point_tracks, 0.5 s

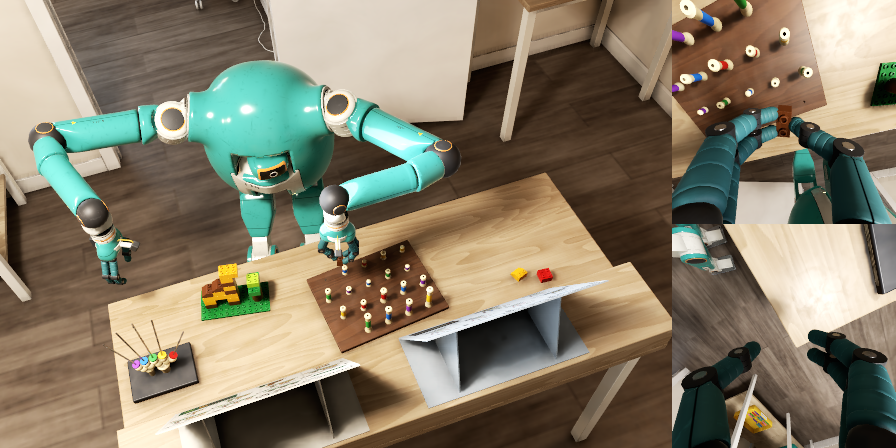R -568 118 1782, 6 61 79, -14 79 -60, 52, tips 0 -35 145, 12 34 146, -12 34 146. L 10 85 1760, 6 61 79, -100 2 5, 9, tips 0 13 144, 12 -13 146, -12 -13 146. Base. Camera 2362, -6 -61 -79
0: (107.5, 240.7, 1.687)
1: (126.5, 256.2, 1.803)
2: (117.6, 278.6, 1.760)
3: (0.000, -0.035, 0.145)
4: (0.012, 0.034, 0.146)
5: (-0.012, 0.034, 0.146)
10: (336.3, 228.1, 1.665)
11: (333.2, 255.5, 1.761)
12: (344.3, 255.3, 1.760)
13: (0.000, 0.013, 0.144)
14: (0.012, -0.013, 0.146)
15: (-0.012, -0.013, 0.146)
base: (0.000, 0.000, 0.000)

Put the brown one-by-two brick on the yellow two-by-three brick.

0: (107.4, 240.7, 1.687)
1: (126.5, 256.1, 1.804)
2: (117.5, 278.6, 1.760)
3: (0.000, -0.036, 0.145)
10: (328.1, 227.9, 1.660)
11: (327.2, 255.3, 1.756)
12: (334.8, 255.1, 1.755)
13: (0.000, -0.011, 0.131)
14: (0.012, 0.006, 0.137)
15: (-0.012, 0.006, 0.137)
